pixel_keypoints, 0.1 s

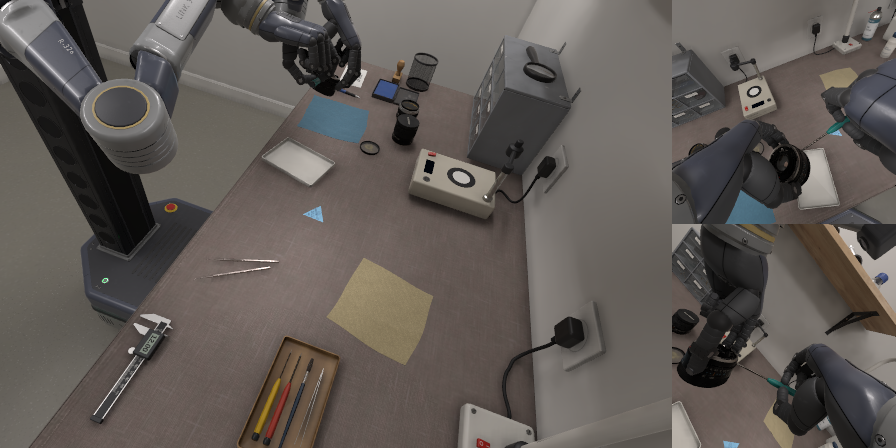R -29 -259 672, 28 78 56, 95 -16 -26, 0, tips 18 36 107, 19 54 108, 7 45 63, -10 43 56, -22 42 51. L -22 -315 764, -47 75 47, -87 -48 -10, 55, tips 15 -13 125, 24 -83 125, 6 -83 125, -10 -43 55, -22 -42 51. Camera 596, 16 -64 -75

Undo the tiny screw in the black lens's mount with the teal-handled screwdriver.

R462184500t501506498i501492495m500500500r500500500l500500500 L516191500476265501501288499t504457487i498521496m500521494r500500500l500500500
